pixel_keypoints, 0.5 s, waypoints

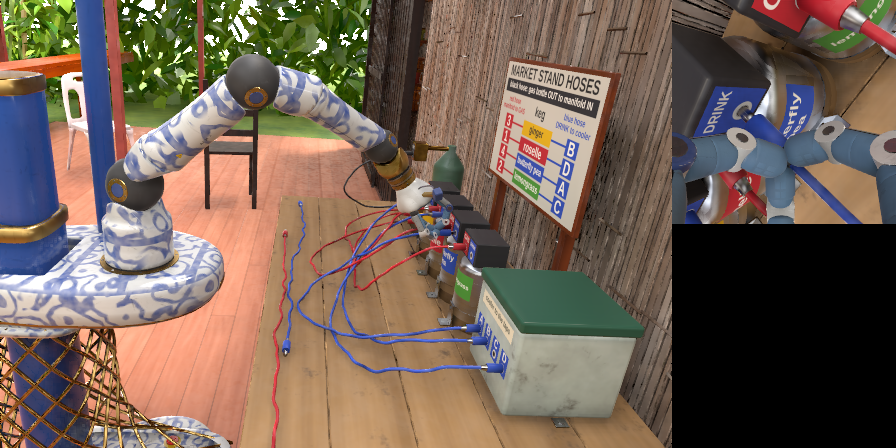R 239 20 1193, 56 76 33, -82 54 17, 3, tips 0 -7 128, 10 4 133, -10 3 133. Base. Camera 606, 7 -93 -36

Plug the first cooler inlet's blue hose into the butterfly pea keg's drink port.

R578451499606508500601513499t500502500i487495490m513495490 B500500500
